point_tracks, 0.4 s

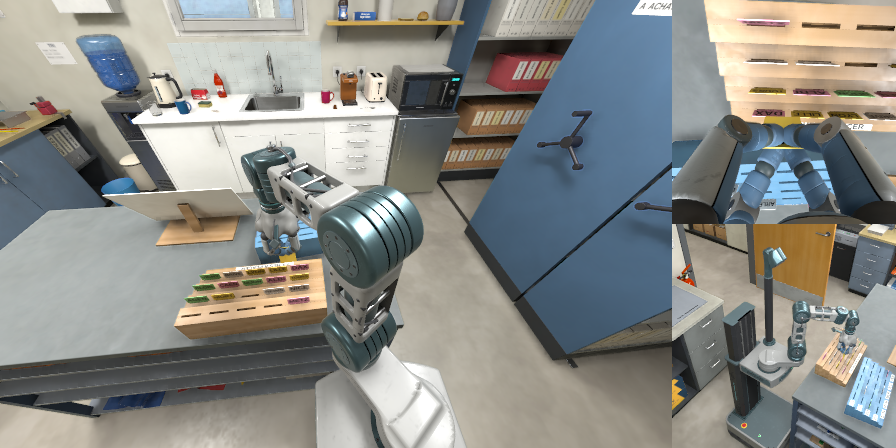R -145 69 644, -1 70 72, -81 -42 40, 4, tips 0 -11 156, 10 0 157, 0 12 156, -11 0 156. Base. Camera 704, 0 -71 -70
0: (276.3, 216.8, 0.558)
1: (286.9, 249.2, 0.639)
2: (280.8, 245.3, 0.649)
3: (0.000, -0.011, 0.156)
4: (0.010, 0.000, 0.157)
5: (0.000, 0.012, 0.156)
6: (-0.011, 0.000, 0.156)
base: (0.000, 0.000, 0.000)

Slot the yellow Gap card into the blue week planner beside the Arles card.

0: (293.5, 193.8, 0.632)
1: (300.2, 224.2, 0.718)
2: (295.4, 221.5, 0.725)
3: (0.000, -0.004, 0.152)
4: (-0.004, 0.000, 0.149)
5: (0.000, -0.002, 0.149)
6: (0.002, 0.000, 0.149)
